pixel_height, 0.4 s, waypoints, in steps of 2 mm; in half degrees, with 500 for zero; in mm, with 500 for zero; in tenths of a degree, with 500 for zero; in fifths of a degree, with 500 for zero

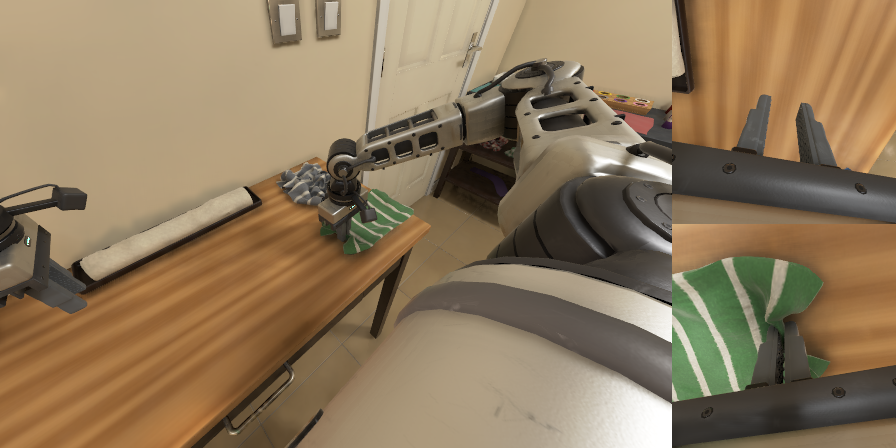R 18 439 391, 2 100 0, -70 1 -71, 4. L -393 327 170, 1 100 0, 63 -1 -78, 26. Base. Head -43 46. Camera 1259, 0 72 70, 100 0 0

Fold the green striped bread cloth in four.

R340229421504500496502 L072294466 B500500500 E501500
